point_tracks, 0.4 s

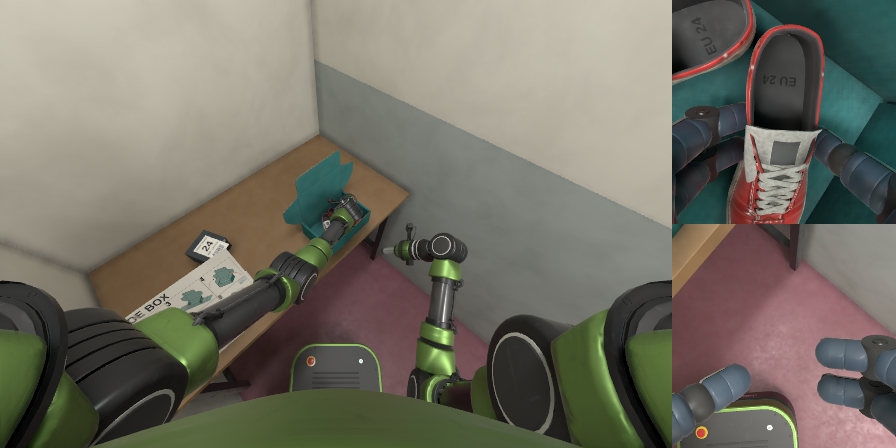R 228 98 827, 2 14 99, 100 -2 -1, 35, tips 0 -27 129, 12 25 131, -12 25 131. L 25 -44 1044, -19 29 94, 29 -90 33, 32, tips 0 21 144, 12 -27 146, -12 -29 146. Base. Head 0 57. Camera 892, 0 -54 -84
0: (408.3, 249.3, 0.708)
1: (390.7, 250.2, 0.827)
2: (406.0, 250.0, 0.827)
3: (0.000, -0.027, 0.129)
4: (0.012, 0.025, 0.131)
5: (-0.012, 0.025, 0.131)
10: (346.8, 203.7, 0.932)
11: (342.1, 208.4, 1.053)
12: (339.0, 218.4, 1.036)
13: (0.000, 0.021, 0.144)
14: (0.012, -0.027, 0.146)
15: (-0.012, -0.029, 0.146)
base: (0.000, 0.000, 0.000)
head: (0.000, 0.996)

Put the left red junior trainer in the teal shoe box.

0: (408.3, 249.4, 0.708)
1: (390.5, 250.2, 0.827)
2: (406.1, 250.0, 0.827)
10: (346.7, 204.3, 0.934)
11: (341.6, 210.3, 1.053)
12: (339.4, 217.5, 1.040)
13: (0.000, -0.001, 0.136)
14: (0.012, 0.000, 0.136)
15: (-0.012, -0.009, 0.140)
